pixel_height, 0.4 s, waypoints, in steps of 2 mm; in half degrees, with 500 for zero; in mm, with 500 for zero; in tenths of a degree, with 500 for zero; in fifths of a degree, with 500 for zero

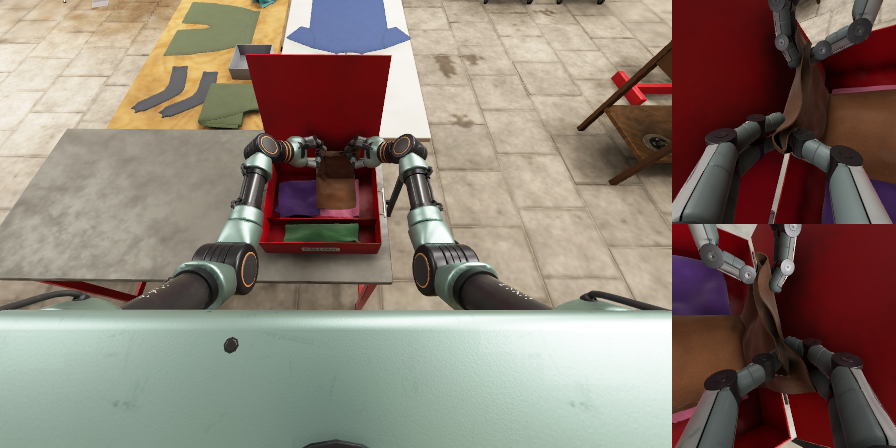R 47 622 576, -60 59 54, 21 -54 82, 0, tips 0 -5 143, 12 7 145, -12 7 145. L -49 622 577, 60 59 54, 20 54 -82, 0, tips 0 5 143, 12 -7 145, -12 -8 145. Base. Head 0 63. Camera 1637, 0 89 45, 100 0 0

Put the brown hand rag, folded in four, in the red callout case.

R349160492497499500500t500519489i500486493m500486493 L320160492496501500500t500482490i500516492m500516493 B500500500 E500500
